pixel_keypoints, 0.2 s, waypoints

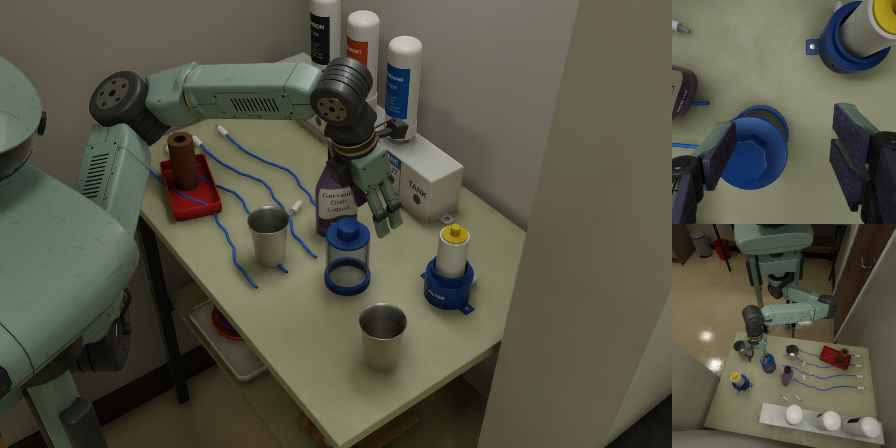R 59 -23 1207, 21 63 75, 56 55 -62, 66. Base. Camera 963, 0 -74 -67

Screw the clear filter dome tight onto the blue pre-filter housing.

R512373514496446504529486506 B500501500
